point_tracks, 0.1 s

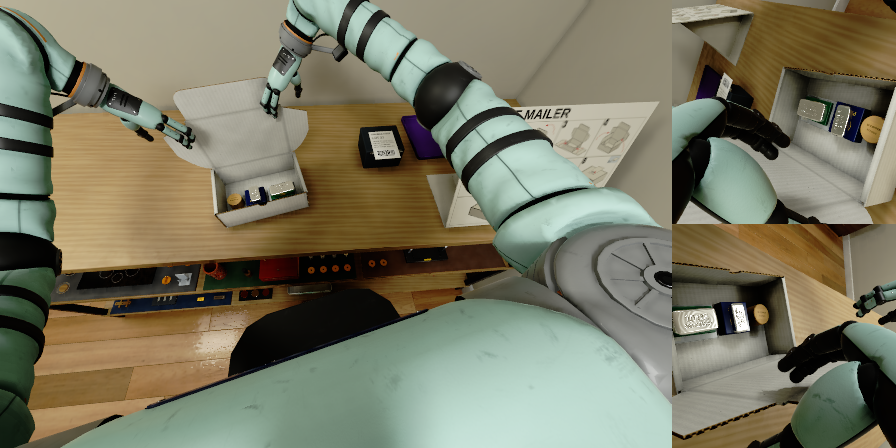R -119 -285 528, -12 15 98, -70 68 -19, 65, tips 13 0 105, 18 78 106, 4 78 105. L -350 -175 468, -13 19 97, -99 -12 -10, 65, tips 13 -1 105, 18 -78 105, 3 -78 105. Base. Head -17 58. Camera 1413, 2 -47 -88
0: (278.4, 57.5, 0.410)
1: (297.9, 91.8, 0.536)
2: (270.9, 112.7, 0.520)
3: (0.013, 0.000, 0.105)
4: (0.018, 0.078, 0.106)
5: (0.004, 0.078, 0.105)
10: (121.4, 96.9, 0.351)
11: (145.8, 135.9, 0.463)
12: (189.0, 142.3, 0.472)
13: (0.013, -0.001, 0.105)
14: (0.018, -0.078, 0.105)
15: (0.003, -0.078, 0.105)
base: (0.000, 0.000, 0.000)
head: (-0.300, 1.018)

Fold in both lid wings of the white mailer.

0: (278.6, 58.0, 0.411)
1: (298.2, 92.1, 0.537)
2: (271.2, 113.0, 0.521)
3: (0.013, 0.001, 0.105)
10: (133.8, 80.3, 0.370)
11: (155.1, 118.4, 0.484)
12: (195.7, 127.9, 0.491)
13: (0.013, 0.000, 0.105)
